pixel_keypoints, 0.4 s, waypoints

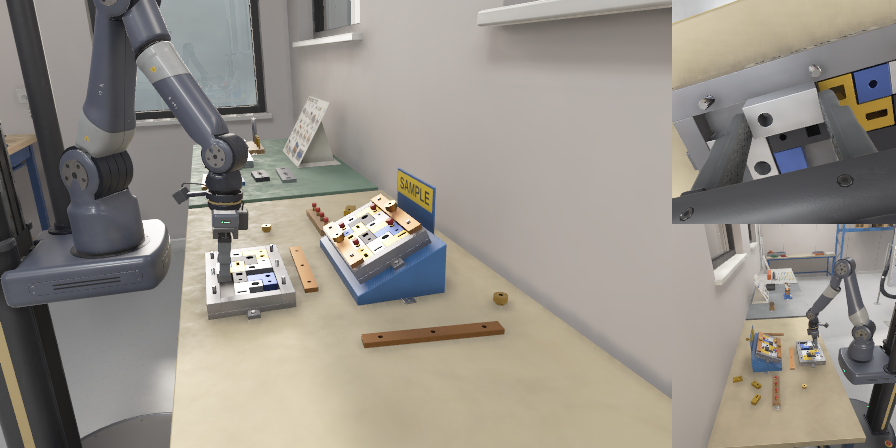R -225 81 1006, -8 95 30, -25 -31 92, 55. Base. Camera 457, -3 -95 -32

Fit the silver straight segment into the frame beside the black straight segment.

R390476505390571509389551500 B500500500
